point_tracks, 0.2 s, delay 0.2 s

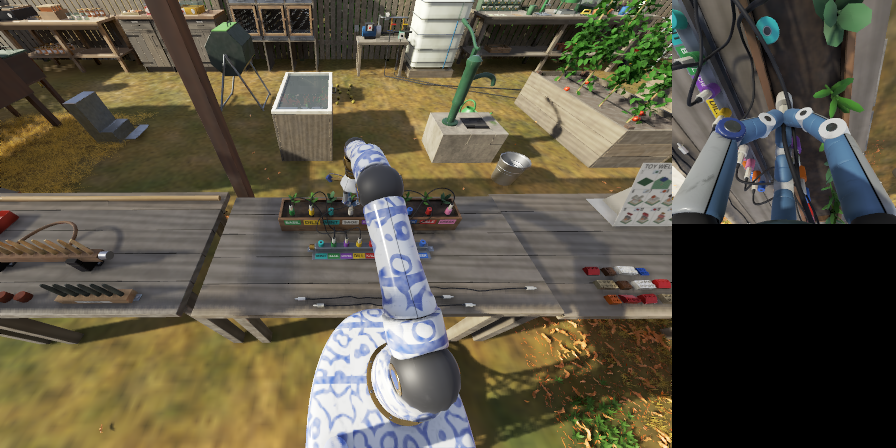R 63 -89 929, 0 62 79, 66 -59 47, 3, tips 0 -9 146, 8 3 147, -11 6 147. Base. Head 0 51. Camera 825, 0 -63 -78
0: (351.8, 179.2, 0.835)
1: (348.3, 203.1, 0.924)
2: (351.9, 200.0, 0.935)
3: (0.000, -0.009, 0.146)
4: (0.008, 0.003, 0.147)
5: (-0.011, 0.006, 0.147)
base: (0.000, 0.000, 0.000)
head: (-0.005, 0.893)

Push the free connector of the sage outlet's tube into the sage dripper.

0: (351.6, 181.9, 0.844)
1: (348.4, 205.2, 0.933)
2: (351.4, 202.6, 0.943)
3: (0.000, -0.004, 0.144)
4: (-0.002, -0.001, 0.142)
5: (-0.002, 0.002, 0.143)
head: (-0.004, 0.893)
